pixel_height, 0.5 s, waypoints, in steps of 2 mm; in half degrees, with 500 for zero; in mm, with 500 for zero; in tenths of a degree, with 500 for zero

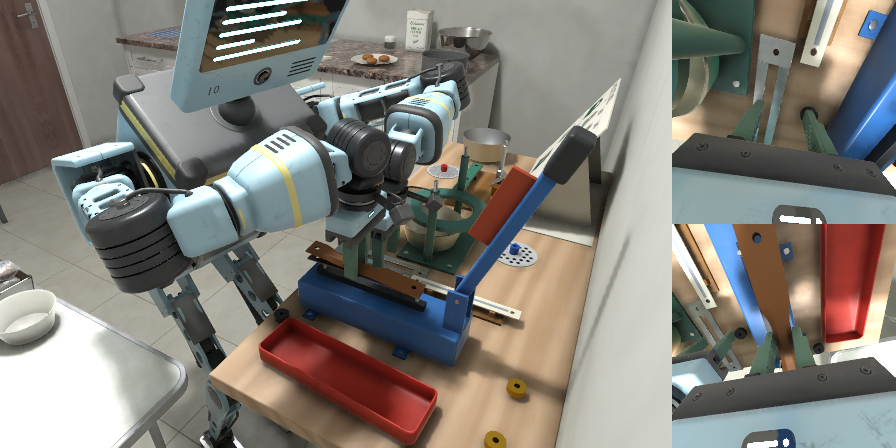R 29 461 608, 0 100 0, -52 0 -85, 23. L 94 541 749, 0 100 0, -51 0 -86, 55. Base. Camera 1434, -1 53 85, 100 1 0

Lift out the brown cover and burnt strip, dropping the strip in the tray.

R323335461500505500497 L456277453500500500500
